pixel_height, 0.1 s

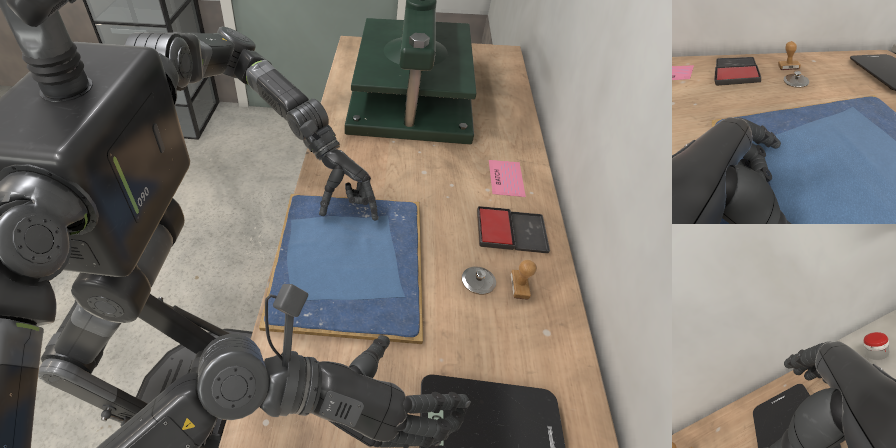R 93 542 262, 66 51 56, 68 -8 -73, 96, tips 15 -12 123, 21 106 124, 4 106 125, -13 107 122, -28 104 102. L 22 741 724, -7 77 -64, -99 0 11, 68, tips 10 10 123, 15 -103 124, 6 -44 74, -10 -40 66, -22 -39 60. Camera 785, -1 73 68, 100 1 0

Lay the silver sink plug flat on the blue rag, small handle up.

R417372243 L350205066500500500498t504499502i500500501m500500500r500500500l500500500
